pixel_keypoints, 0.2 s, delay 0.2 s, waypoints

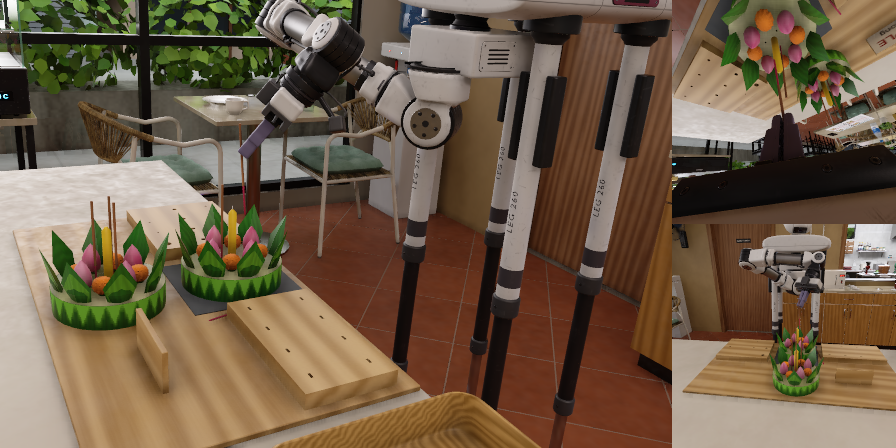R -145 -124 1103, -67 69 27, -3 35 -94, 2. Base. Camera 517, 6 -94 -34

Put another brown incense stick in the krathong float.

R460370521411444510410449514 B500500500
